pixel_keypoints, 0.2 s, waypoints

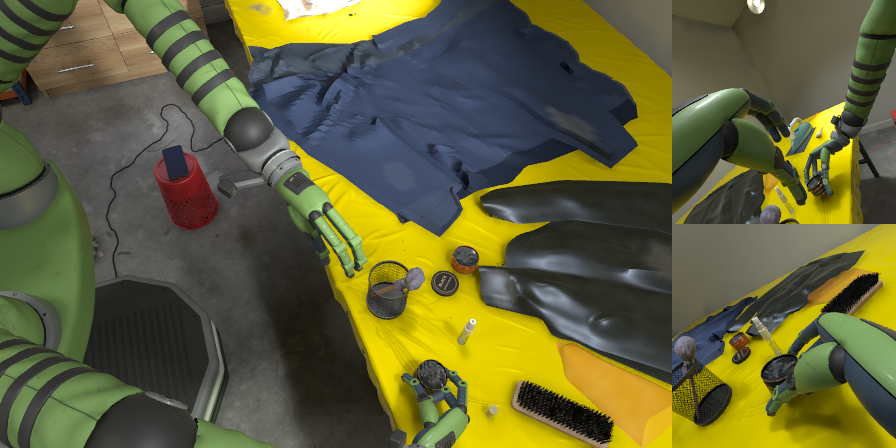R 156 273 841, -13 -41 90, 98 -18 6, 31, tips 13 12 148, 13 79 145, 6 37 67. L 2 59 735, 43 83 35, -51 -10 86, 70, tips 15 2 145, 23 -83 144, 6 -83 144. Camera 889, -1 -56 -83

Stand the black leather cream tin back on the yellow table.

R606812514575734514595728512t502529500i505459486m500499500 L449447502472539504501552498t500500500i500500500m500500500
